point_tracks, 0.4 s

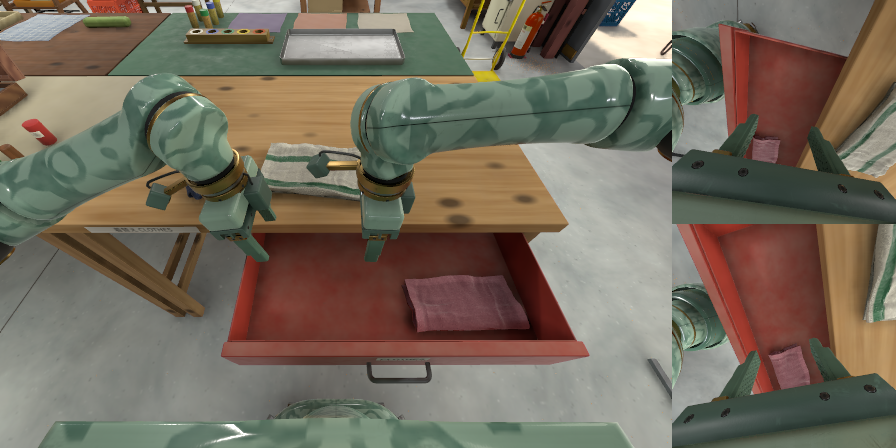R 57 18 438, -2 58 81, 1 -81 58, 70. L -119 17 434, 20 57 79, 1 -81 58, 70. Base. Head 0 54. Camera 1287, 0 -58 -81
0: (380.5, 183.1, 0.340)
1: (370.7, 257.3, 0.412)
2: (367.3, 212.6, 0.464)
10: (224.8, 183.2, 0.339)
11: (267.9, 212.1, 0.460)
12: (258.5, 257.2, 0.408)
base: (0.000, 0.000, 0.000)
head: (0.001, 0.951)

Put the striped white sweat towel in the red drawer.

0: (379.3, 165.9, 0.370)
1: (365.3, 236.5, 0.443)
2: (363.6, 197.8, 0.493)
10: (228.2, 163.6, 0.373)
11: (268.7, 196.0, 0.493)
12: (259.5, 234.3, 0.442)
head: (0.002, 0.951)
